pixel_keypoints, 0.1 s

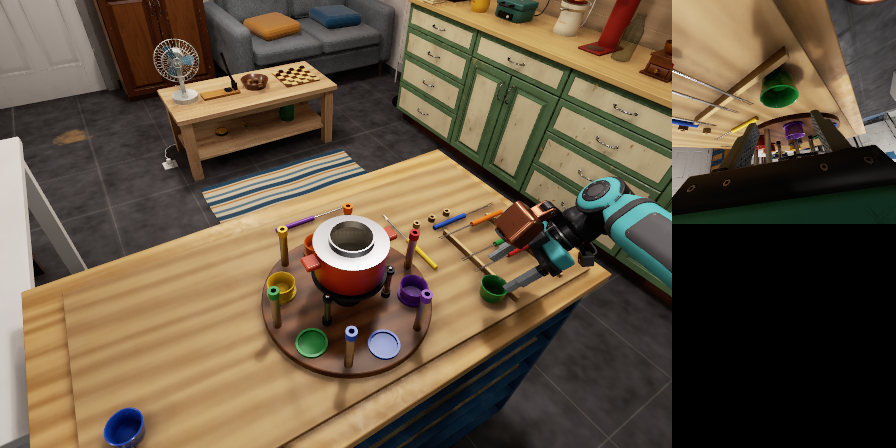R 346 96 842, -67 58 47, 7 68 -73, 72. Camera 726, 3 -73 -68

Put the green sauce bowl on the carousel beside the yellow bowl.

R717521504
